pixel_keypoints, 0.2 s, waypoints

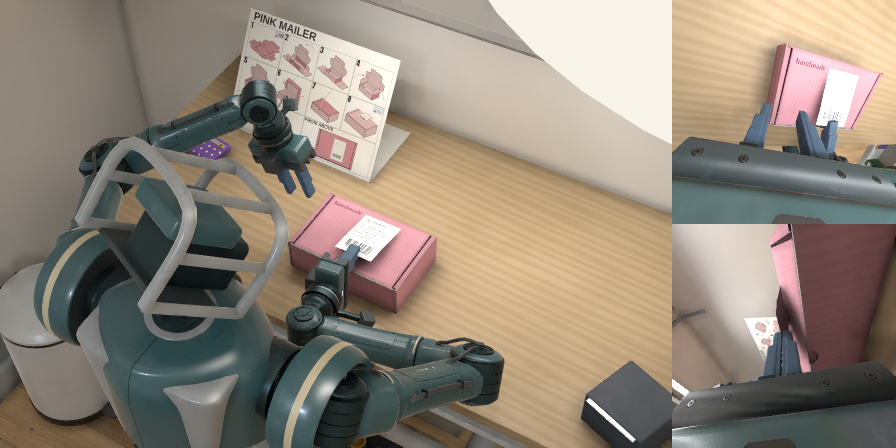R 31 53 1965, 40 -59 70, -2 76 65, 0. L -68 -67 1994, 31 69 66, 80 18 -57, 34. Base. Camera 2340, -5 -67 -74

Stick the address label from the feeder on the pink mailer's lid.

R489605500516537500515549500 L488392496514465502489454499 B500500500
